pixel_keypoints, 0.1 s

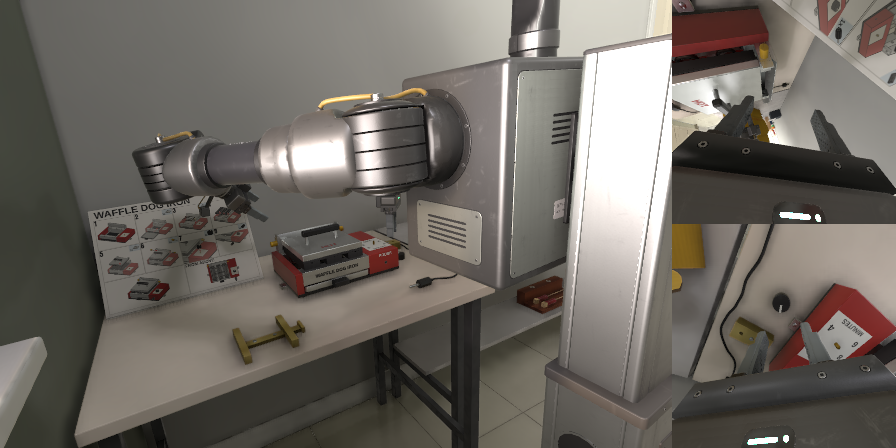R 177 21 1180, 6 96 26, -30 26 -92, 46. L -223 -48 1071, 53 38 76, -42 -66 62, 80. Base. Camera 452, -9 -96 -27

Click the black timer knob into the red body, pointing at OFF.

R557464498560514500559524499 L391446500 B500500500
